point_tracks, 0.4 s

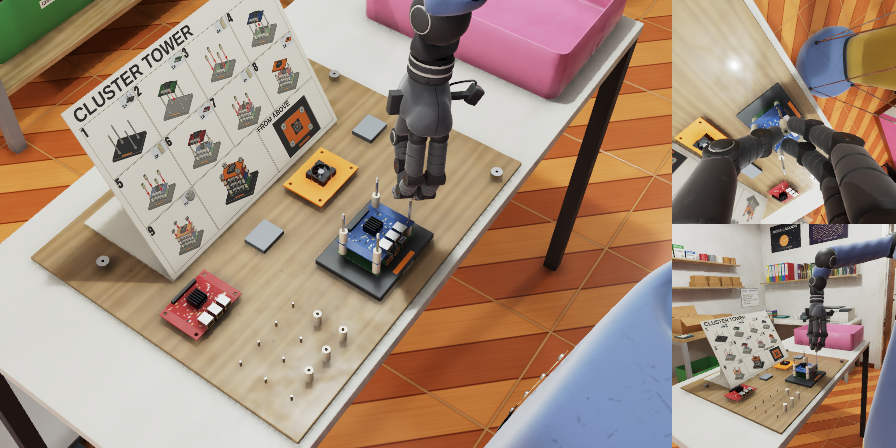R 104 -59 1249, -10 77 63, 25 63 -73, 0, tips 0 -12 176, 15 13 178, -15 7 177. Camera 1088, 0 -62 -78
0: (420.8, 110.7, 1.173)
1: (405.1, 177.7, 1.256)
2: (409.4, 186.0, 1.242)
3: (0.000, -0.012, 0.176)
4: (0.015, 0.013, 0.178)
5: (-0.015, 0.007, 0.177)

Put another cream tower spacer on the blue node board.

0: (420.0, 118.2, 1.184)
1: (404.5, 184.1, 1.267)
2: (408.8, 192.5, 1.253)
3: (0.000, -0.009, 0.174)
4: (0.015, 0.007, 0.176)
5: (-0.015, 0.007, 0.176)
